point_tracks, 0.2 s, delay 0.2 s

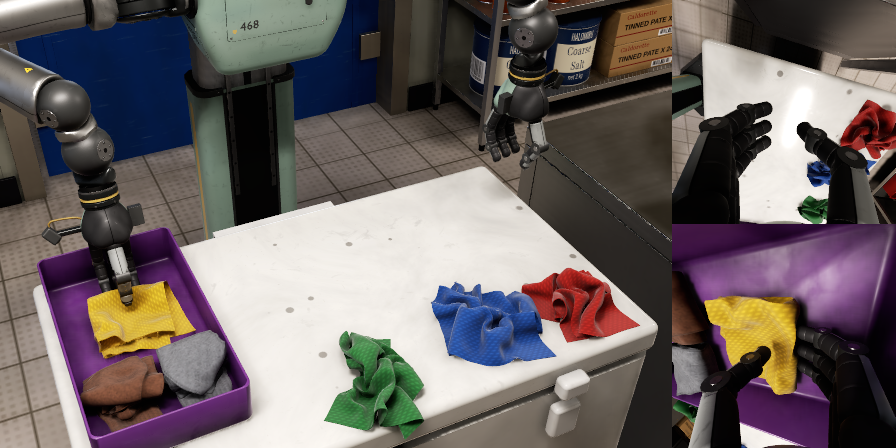R -342 105 1344, 14 93 34, -40 -26 88, 30, tips 0 -24 145, 23 23 147, 0 23 147, -23 23 147. L 315 -122 1468, 1 79 61, 58 49 -65, 28, tips 0 24 145, 23 -22 146, 0 -22 146, -23 -22 147. Base. Camera 1780, 0 -80 -60
0: (104.5, 219.0, 1.304)
1: (124.9, 294.0, 1.322)
2: (119.3, 283.6, 1.367)
3: (0.000, -0.024, 0.145)
4: (0.023, 0.023, 0.147)
5: (0.000, 0.023, 0.147)
6: (-0.023, 0.023, 0.147)
10: (523.2, 92.4, 1.395)
11: (524.6, 159.4, 1.452)
12: (504.9, 147.3, 1.484)
13: (0.000, 0.024, 0.145)
14: (0.023, -0.022, 0.146)
15: (0.000, -0.022, 0.146)
16: (-0.023, -0.022, 0.147)
base: (0.000, 0.000, 0.000)

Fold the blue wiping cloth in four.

0: (104.2, 216.6, 1.301)
1: (124.2, 291.4, 1.325)
2: (117.8, 278.5, 1.372)
3: (0.000, -0.026, 0.145)
4: (0.023, 0.025, 0.147)
5: (0.000, 0.026, 0.147)
6: (-0.023, 0.025, 0.147)
10: (523.2, 92.2, 1.395)
11: (524.4, 159.2, 1.453)
12: (505.0, 147.3, 1.484)
14: (0.023, -0.023, 0.147)
15: (0.000, -0.022, 0.147)
16: (-0.023, -0.021, 0.147)
